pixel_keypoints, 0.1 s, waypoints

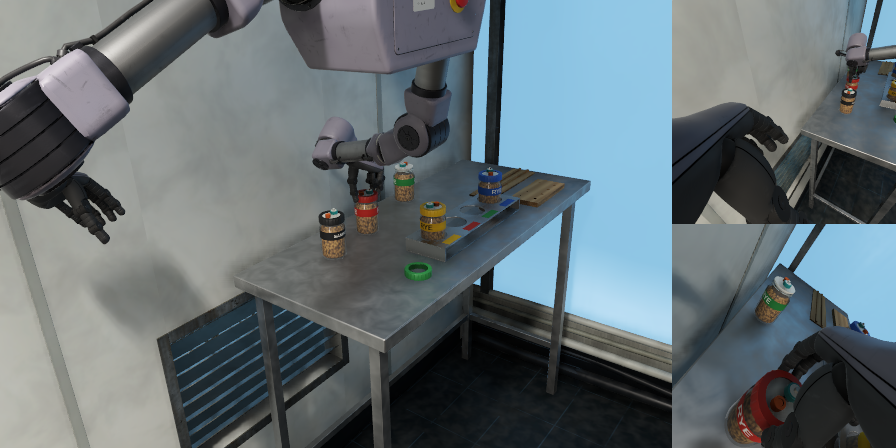R 80 -84 1635, 6 91 41, 75 -31 59, 57, tips 12 11 124, 24 83 125, 5 84 125, -12 42 56, -28 40 51. L -384 -1 994, 55 73 41, 16 40 -90, 87, tips 15 4 124, 25 -97 126, 5 -98 126, -15 -98 121, -38 -95 107. Base. Camera 687, -7 -92 -39

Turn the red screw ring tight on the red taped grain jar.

R525392500519458502535450496t503525495i499486498m500487498r500501500l500501500 L220417498266519496279480501t500500500i500500500m500500500r500500500l500500500 B500500500
